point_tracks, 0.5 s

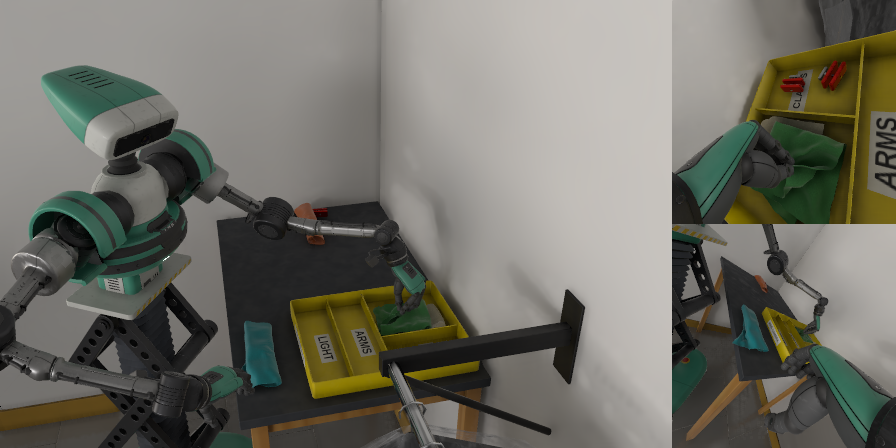R -226 367 1297, 14 74 66, 42 -64 64, 68, tips 15 5 125, 21 88 125, 4 89 126, -13 89 122, -27 89 109. L 182 231 1737, -16 82 56, -83 -42 38, 0, tips 14 -40 125, 21 -50 125, 4 -47 125, -12 -47 122, -28 -49 110. Base. Camera 1069, -3 -88 -47
0: (208.0, 368.5, 1.218)
1: (212.0, 421.7, 1.269)
2: (235.2, 385.8, 1.325)
3: (0.015, 0.005, 0.125)
4: (0.021, 0.088, 0.125)
5: (0.004, 0.089, 0.126)
6: (-0.013, 0.089, 0.122)
7: (-0.027, 0.089, 0.109)
10: (411.5, 273.8, 1.670)
11: (398.6, 306.1, 1.741)
12: (404.9, 309.5, 1.733)
13: (0.014, -0.040, 0.125)
14: (0.021, -0.050, 0.125)
15: (0.004, -0.047, 0.125)
16: (-0.012, -0.047, 0.122)
17: (-0.028, -0.049, 0.110)
base: (0.000, 0.000, 0.000)

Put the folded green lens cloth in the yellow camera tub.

0: (208.0, 368.5, 1.218)
1: (212.0, 421.6, 1.269)
2: (235.2, 385.8, 1.325)
3: (0.015, 0.005, 0.124)
6: (-0.013, 0.088, 0.122)
7: (-0.028, 0.091, 0.109)
10: (409.0, 269.2, 1.670)
11: (397.3, 302.5, 1.739)
12: (403.9, 305.8, 1.731)
13: (0.016, -0.058, 0.119)
14: (0.020, -0.042, 0.123)
15: (0.005, -0.043, 0.124)
17: (-0.028, -0.050, 0.110)
